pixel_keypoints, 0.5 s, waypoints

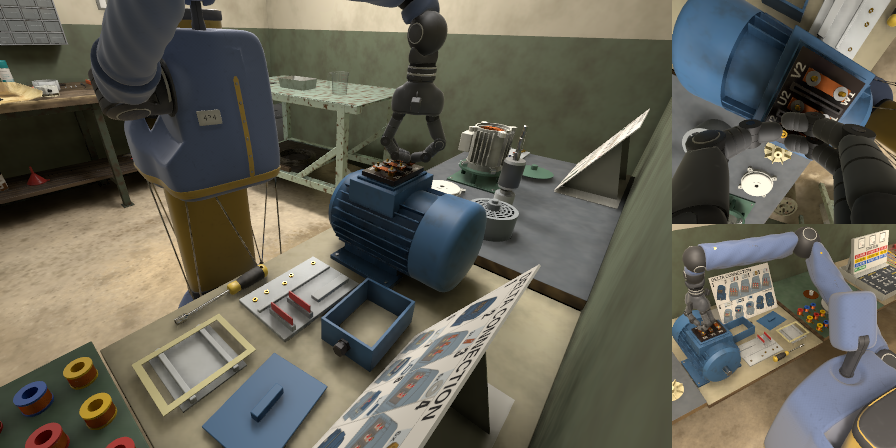R 175 -151 793, -2 86 51, -94 -18 27, 0, tips 0 -13 159, 15 6 158, -15 11 161. Camera 534, 2 -86 -51

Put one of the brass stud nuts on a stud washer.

R576326507571405500567400513t500505496i500501500m500494497
